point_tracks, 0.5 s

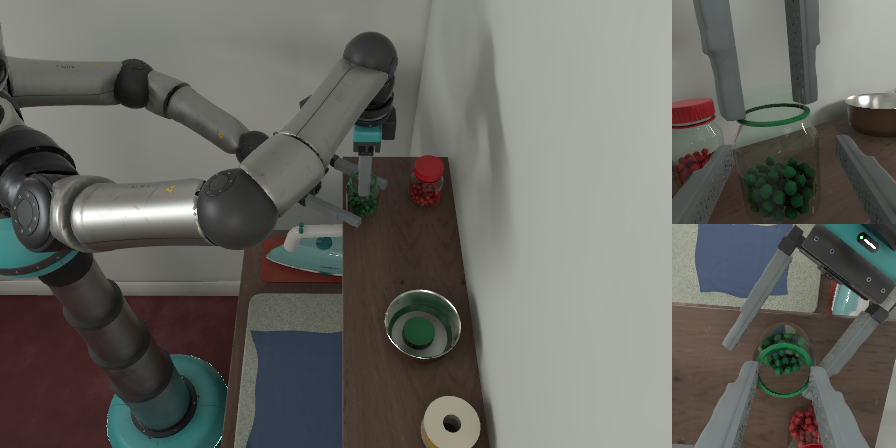R 45 -75 937, 0 60 80, 2 -80 60, 40. L 52 -38 973, 86 41 -31, -51 69 -51, 80. Camera 815, 0 -59 -81
0: (366.0, 120.6, 0.840)
1: (363.2, 190.2, 0.919)
2: (362.9, 162.0, 0.954)
10: (305.0, 172.5, 1.009)
11: (351.1, 220.7, 0.947)
12: (380.1, 180.3, 0.998)

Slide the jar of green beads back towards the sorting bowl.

0: (384.1, 128.4, 0.830)
1: (379.3, 188.3, 0.920)
2: (379.0, 178.7, 0.932)
10: (280.3, 161.4, 1.025)
11: (324.0, 208.2, 0.962)
12: (354.0, 169.1, 1.014)
